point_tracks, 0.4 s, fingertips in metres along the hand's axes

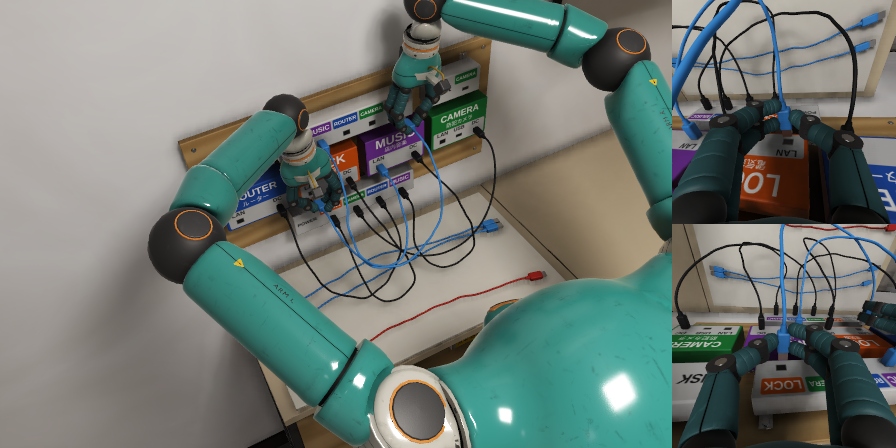R 136 -188 1046, -2 68 74, -86 37 -36, 9, tips 0 -14 145, 12 12 146, -12 12 146. L -30 -39 1082, 21 55 81, -93 37 0, 7, tips 0 14 144, 12 -11 146, -12 -11 146. Base. Camera 980, -11 -69 -71
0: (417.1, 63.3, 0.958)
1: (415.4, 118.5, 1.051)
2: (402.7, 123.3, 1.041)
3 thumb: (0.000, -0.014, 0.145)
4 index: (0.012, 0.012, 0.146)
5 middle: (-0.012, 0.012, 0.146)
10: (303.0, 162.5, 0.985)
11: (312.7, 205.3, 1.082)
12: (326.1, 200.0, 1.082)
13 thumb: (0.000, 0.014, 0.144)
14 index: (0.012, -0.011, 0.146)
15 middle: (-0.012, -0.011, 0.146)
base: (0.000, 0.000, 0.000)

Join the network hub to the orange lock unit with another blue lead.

0: (408.5, 58.9, 0.969)
1: (409.0, 114.1, 1.061)
2: (400.1, 117.6, 1.055)
3 thumb: (0.000, 0.003, 0.137)
4 index: (0.012, -0.001, 0.141)
5 middle: (-0.012, -0.001, 0.141)
10: (302.0, 156.2, 0.996)
11: (311.5, 199.4, 1.092)
12: (321.3, 196.1, 1.092)
13 thumb: (0.000, -0.002, 0.137)
14 index: (0.012, 0.001, 0.140)
15 middle: (-0.012, 0.002, 0.140)
